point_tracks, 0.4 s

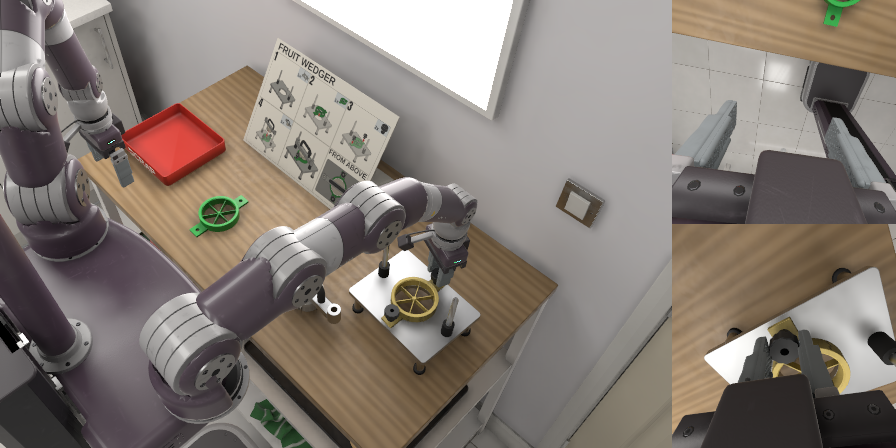R 219 105 1343, -1 63 78, 37 73 -58, 30. L -475 -122 1346, -1 62 78, 70 56 -44, 94. Base. Camera 2129, 0 -63 -78
0: (446.2, 238.2, 1.250)
1: (432.6, 263.4, 1.358)
2: (443.5, 281.8, 1.329)
10: (95.5, 123.8, 1.252)
11: (126.7, 180.0, 1.321)
12: (97.5, 151.9, 1.371)
base: (0.000, 0.000, 0.000)

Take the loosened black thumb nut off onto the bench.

0: (445.8, 238.1, 1.250)
1: (433.1, 271.7, 1.345)
2: (442.4, 274.2, 1.341)
10: (95.4, 123.9, 1.252)
11: (126.6, 180.1, 1.321)
12: (97.4, 152.0, 1.371)
